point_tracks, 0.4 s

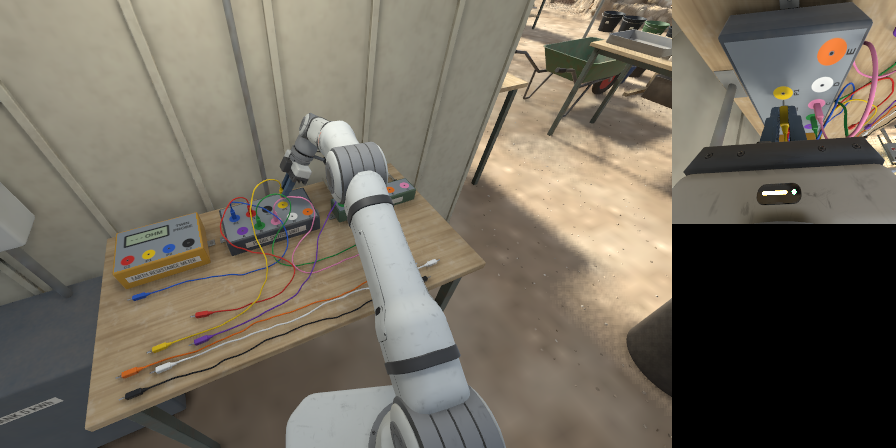R -164 -101 955, -46 74 49, 40 67 -63, 12. Base. Camera 732, 0 -69 -72
0: (298.5, 159.1, 0.896)
1: (281.7, 188.1, 0.965)
2: (284.7, 194.2, 0.945)
base: (0.000, 0.000, 0.000)

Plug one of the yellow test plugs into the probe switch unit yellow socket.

0: (298.9, 161.2, 0.902)
1: (282.9, 191.0, 0.967)
2: (284.7, 194.8, 0.954)
